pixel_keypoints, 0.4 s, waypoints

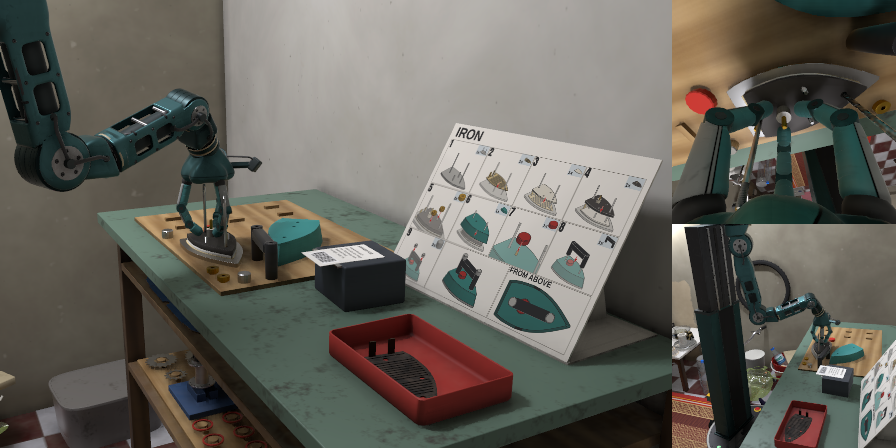R -244 7 1440, 1 97 23, -30 22 -93, 30, tips 0 -24 152, 20 11 152, -20 11 152. Base. Camera 440, 1 -96 -26

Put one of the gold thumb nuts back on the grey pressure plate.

R369333481379424484366432479t500499500i501501501m499500500 B500500500
